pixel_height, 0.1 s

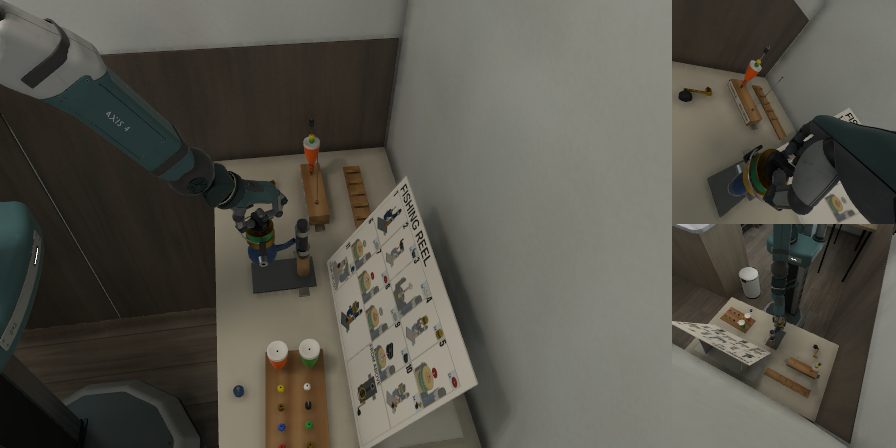R -118 785 640, 2 100 -5, 83 1 56, 15, tips 17 27 106, 17 70 107, 7 43 73. Base. Camera 973, 3 77 63, 100 -4 0

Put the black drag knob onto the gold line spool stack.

R260222192500500500485t501511496i502486495m500500497 B500500500
